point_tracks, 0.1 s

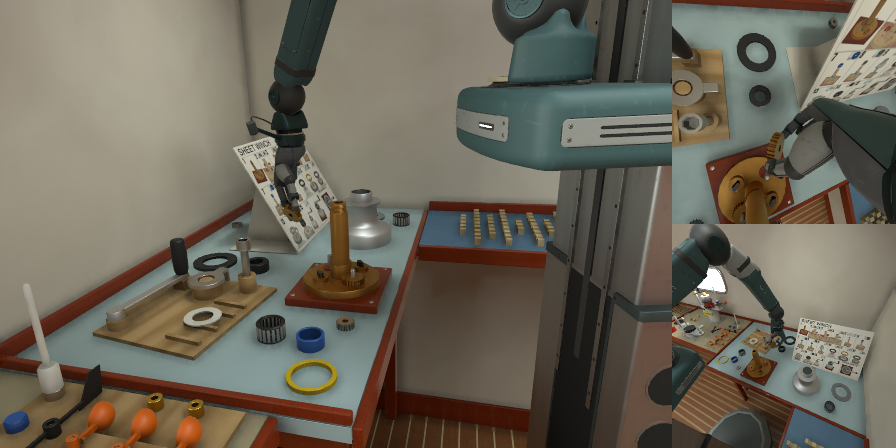R -93 -30 974, 24 92 -30, -25 36 90, 25, tips 15 19 124, 15 73 125, 7 45 63. Base. Camera 408, -4 -95 -30
0: (279.8, 159.7, 1.010)
1: (293.1, 204.9, 0.954)
2: (289.7, 213.0, 0.994)
3: (0.015, 0.019, 0.124)
4: (0.015, 0.073, 0.125)
5: (0.007, 0.045, 0.063)
base: (0.000, 0.000, 0.000)

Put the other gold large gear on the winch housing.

0: (281.8, 158.5, 1.010)
1: (294.4, 205.1, 0.960)
2: (292.0, 210.6, 0.987)
3: (0.015, 0.029, 0.122)
4: (0.016, 0.062, 0.124)
5: (0.007, 0.045, 0.064)
base: (-0.039, 0.000, 0.000)
